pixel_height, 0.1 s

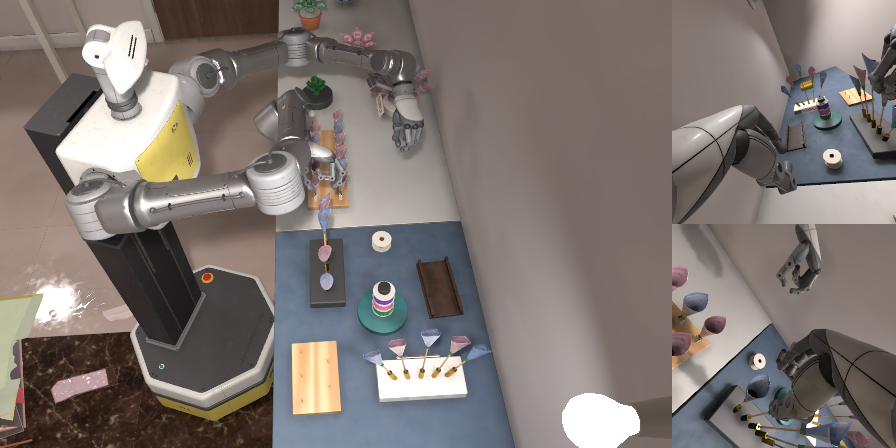R -71 1152 1017, 5 94 -35, 99 0 15, 47, tips 13 19 134, 26 82 136, 7 82 135, -11 44 71. L 152 1154 1151, -13 94 -31, -40 24 89, 4, tips 17 -36 122, 18 -65 124, 7 -47 80, -11 -44 71. Base. Camera 1397, -2 79 61, 100 3 0

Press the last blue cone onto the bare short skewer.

R323186221494501504500t500500500r500500500 L400147244t500500500i500500500m500500500r500500500 B500500500
